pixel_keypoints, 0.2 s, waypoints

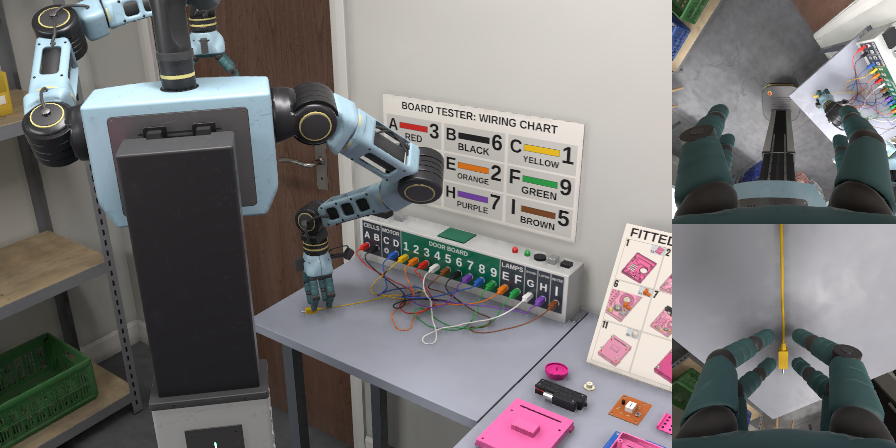R -39 185 1834, 5 91 40, 28 37 -89, 17, tips 18 -17 131, 19 16 131, -19 17 131, -19 -17 131. L -283 -303 1727, 5 91 40, 99 -9 8, 112, tips 19 66 131, 19 -66 131, -19 -66 131, -19 66 131. Base. Camera 936, -5 -91 -40

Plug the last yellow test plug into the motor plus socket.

R480553502481614504486626501t500499500i500500500m500500500r500499500 L369220500 B500500500
